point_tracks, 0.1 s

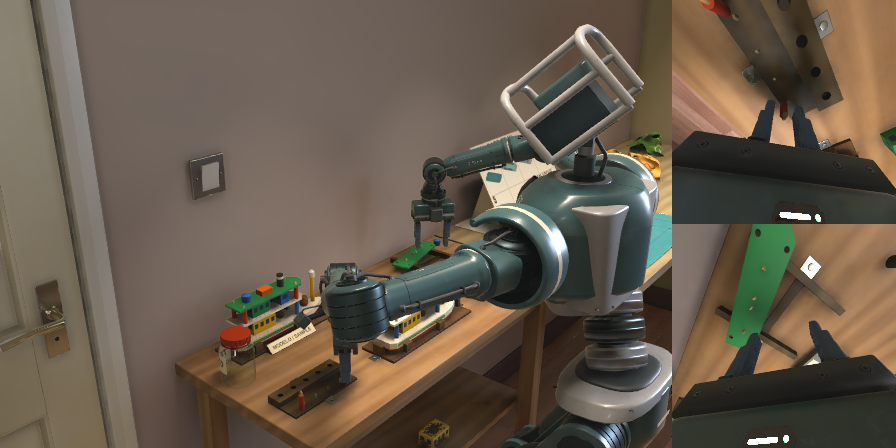R 266 51 1922, 2 93 36, 99 -6 11, 68. L 19 299 1402, 2 93 36, -4 -36 93, 26. Base. Camera 817, -2 -93 -36
0: (432.1, 200.7, 1.879)
1: (415.2, 242.4, 1.918)
2: (446.0, 240.4, 1.927)
10: (342.9, 318.5, 1.358)
11: (343.6, 364.3, 1.423)
12: (344.7, 377.1, 1.380)
base: (0.000, 0.000, 0.000)

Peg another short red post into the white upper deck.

0: (432.1, 200.7, 1.879)
1: (415.2, 242.4, 1.918)
2: (446.0, 240.5, 1.927)
10: (343.0, 318.4, 1.358)
11: (343.9, 367.8, 1.411)
12: (344.4, 373.3, 1.392)
